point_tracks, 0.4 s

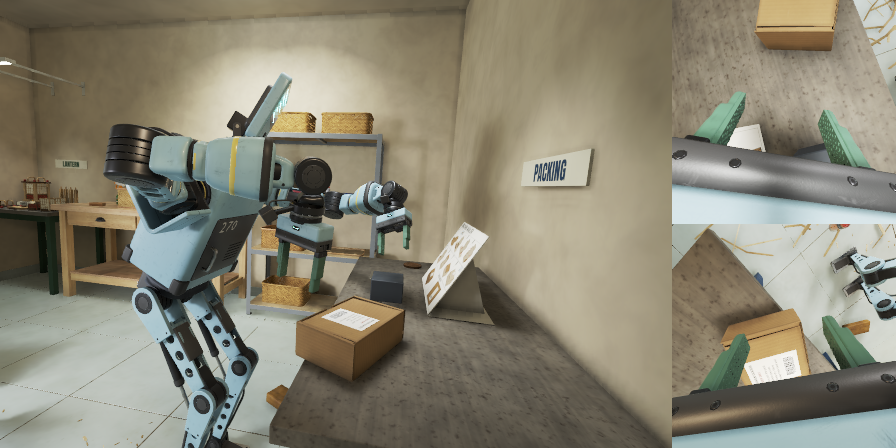R -78 109 646, -15 97 21, -79 -25 57, 80. L 180 76 1002, -10 87 -48, -73 26 63, 80. Base. Camera 391, 5 -99 -12
0: (304.6, 219.3, 0.621)
1: (315.3, 285.5, 0.618)
2: (279.7, 268.5, 0.675)
10: (392.9, 214.2, 1.059)
11: (379.3, 250.4, 1.033)
12: (406.4, 243.5, 0.970)
base: (0.000, 0.000, 0.000)

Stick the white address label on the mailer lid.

0: (301.7, 217.5, 0.614)
1: (312.2, 284.6, 0.610)
2: (276.5, 267.4, 0.667)
10: (392.9, 214.4, 1.059)
11: (379.3, 250.6, 1.033)
12: (406.4, 243.8, 0.970)
